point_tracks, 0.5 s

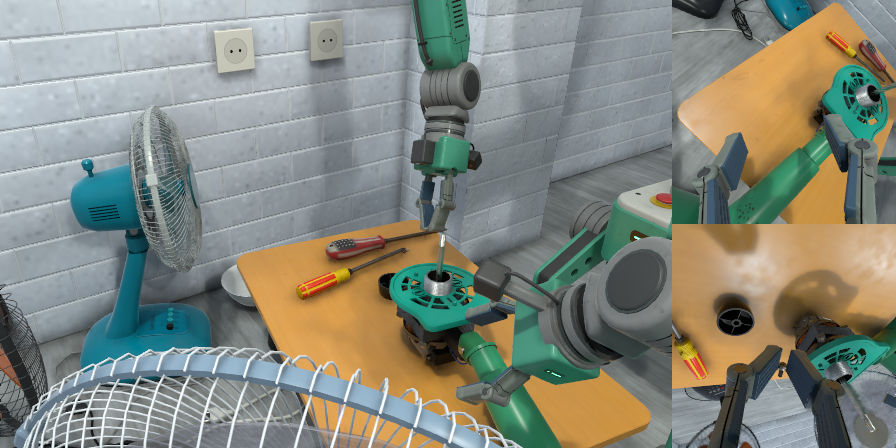R 151 1 891, -13 99 0, 47 6 -88, 8. L 142 133 580, -44 36 82, 22 -85 49, 70. Base. Camera 788, 0 -89 -46
0: (441.3, 147.7, 0.891)
1: (425.9, 223.1, 0.903)
2: (437.0, 224.2, 0.878)
10: (565.0, 328.9, 0.481)
11: (478.3, 312.7, 0.601)
12: (469.4, 397.1, 0.558)
base: (0.000, 0.000, 0.000)

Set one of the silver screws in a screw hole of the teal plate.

0: (456.5, 142.9, 0.884)
1: (443.5, 218.6, 0.872)
2: (448.5, 216.4, 0.852)
10: (564.9, 328.7, 0.481)
11: (478.3, 312.7, 0.601)
12: (469.5, 397.2, 0.558)
